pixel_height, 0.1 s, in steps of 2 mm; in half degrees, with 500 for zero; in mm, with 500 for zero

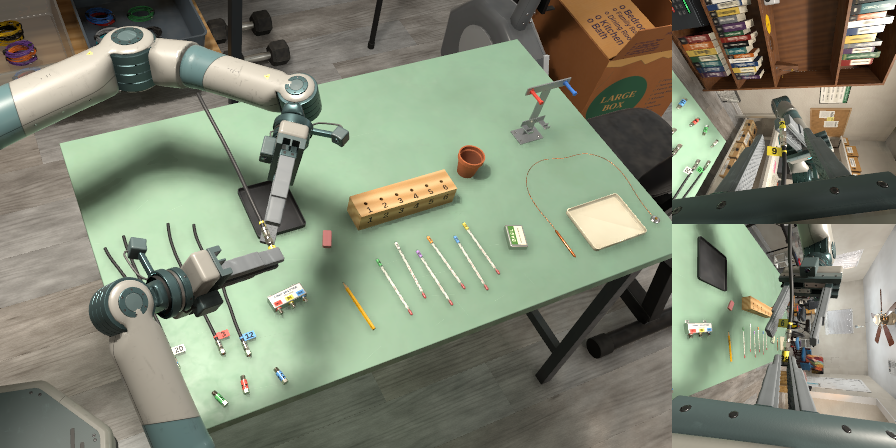R 9 963 641, 76 32 57, 40 -92 -1, 11. L 5 954 696, -14 18 -97, 9 -98 -20, 66. Camera 2071, 9 80 60, 99 -11 0

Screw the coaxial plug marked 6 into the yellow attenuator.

R270258554500500500489 L269229555469486559500
